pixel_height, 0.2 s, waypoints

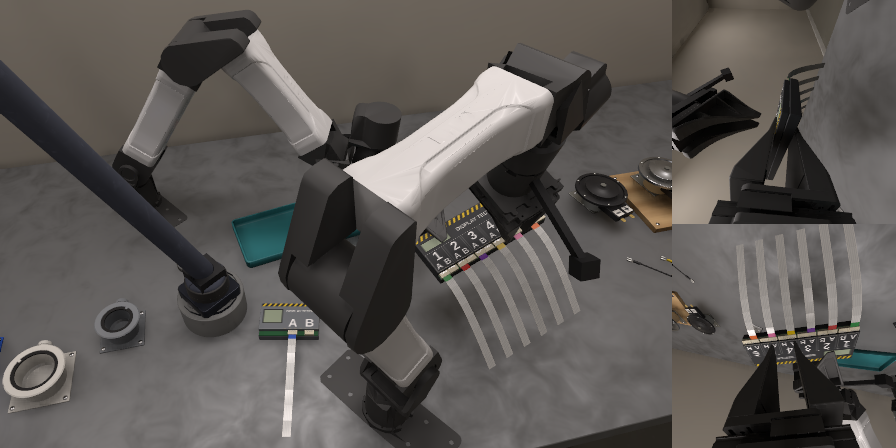R 233 484 459, 6 92 39, -85 26 -46, 25. L 145 539 494, 68 6 -73, 10 98 18, 19. Camera 675, 0 72 70, 100 0 0

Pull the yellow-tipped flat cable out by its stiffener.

R515231190500499500500 L437238136500500500490
